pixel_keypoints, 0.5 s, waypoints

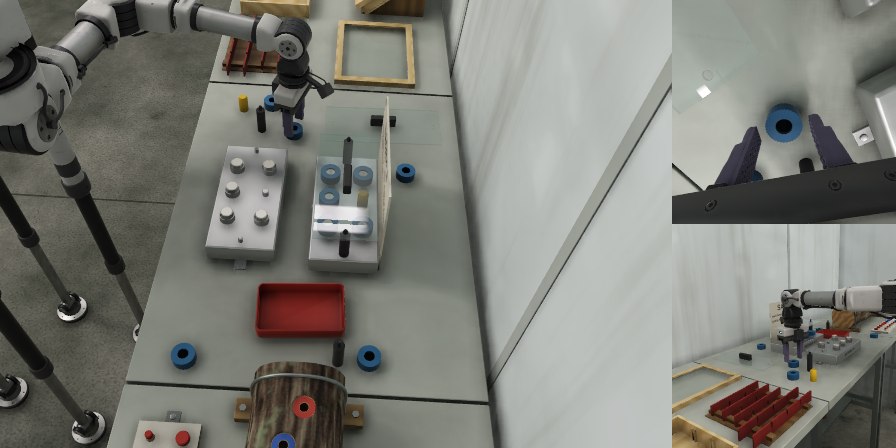R -97 -233 1370, -5 62 78, -34 73 -60, 54. Base. Camera 968, 4 -62 -78

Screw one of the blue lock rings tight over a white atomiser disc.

R457296512462346507453369516 B500500500
